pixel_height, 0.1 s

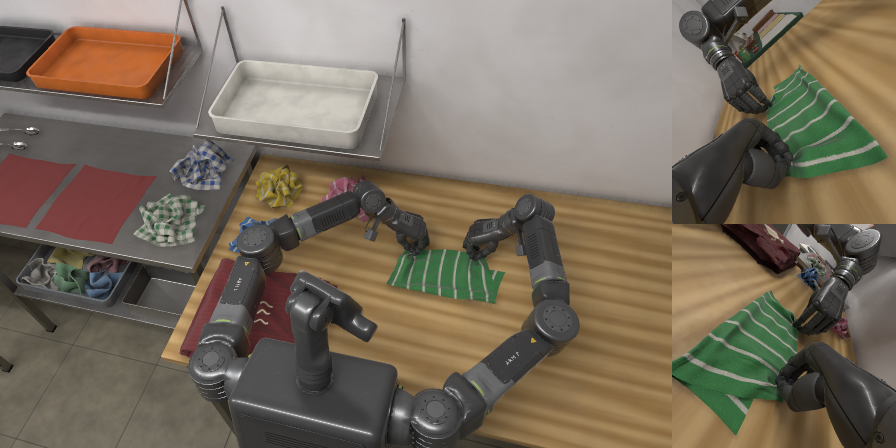R 254 1279 888, -4 100 1, -97 -4 23, 0, tips 15 49 120, 20 54 124, 4 54 124, -12 52 122, -28 54 110. L 81 1279 920, 4 100 -1, -98 4 20, 0, tips 14 -47 120, 21 -54 124, 4 -54 124, -12 -53 122, -28 -54 110. Base. Camera 1293, -8 78 63, 99 10 0

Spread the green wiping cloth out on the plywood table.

R478255024t502507497i500492497m500498499r500499500l500501500 L411249023500500500500t503490496i499508497m500502499r500501500l500501500 B500500500
